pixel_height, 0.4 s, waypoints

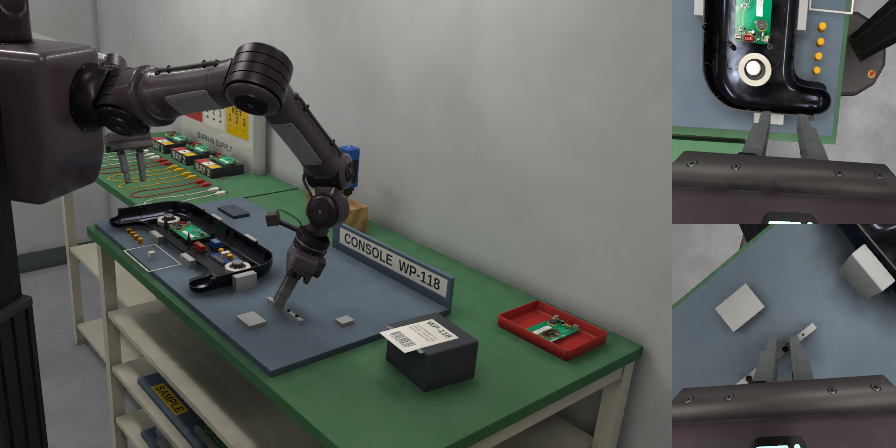R -84 621 1262, -42 91 -2, -5 0 100, 13. L -499 533 1758, 21 94 -28, -80 0 -60, 30. Base. Camera 664, 1 34 94, 100 -4 0

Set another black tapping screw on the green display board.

R279298043500500500487 L134177131 B500500500
